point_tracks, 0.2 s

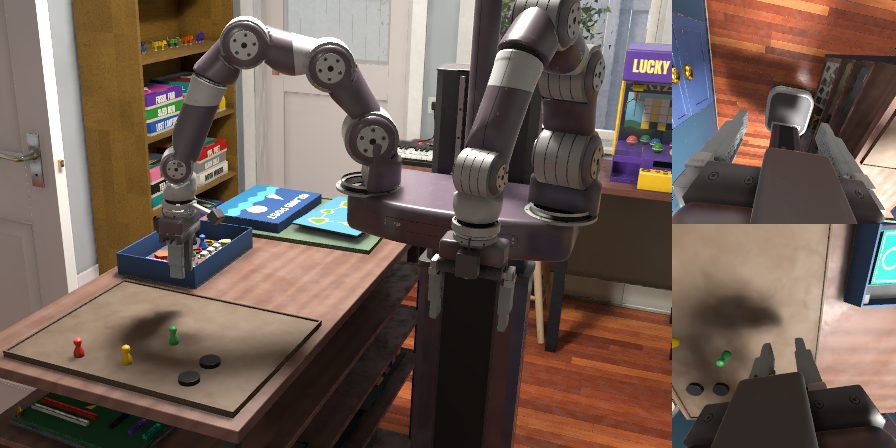R -319 92 1585, -4 93 36, 23 -34 91, 30. L 202 137 1169, -1 94 34, -92 -14 36, 94. Base. Camera 738, 2 -94 -34
0: (178.5, 212.8, 1.542)
1: (175.3, 272.2, 1.562)
2: (185.4, 262.7, 1.608)
10: (473.6, 239.6, 1.128)
11: (431.6, 306.2, 1.189)
12: (505.2, 320.3, 1.148)
base: (0.000, 0.000, 0.000)

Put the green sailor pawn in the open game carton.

0: (173.8, 223.9, 1.490)
1: (171.4, 285.5, 1.508)
2: (180.7, 275.3, 1.555)
10: (473.8, 239.5, 1.128)
11: (431.6, 306.0, 1.190)
12: (505.2, 320.2, 1.148)
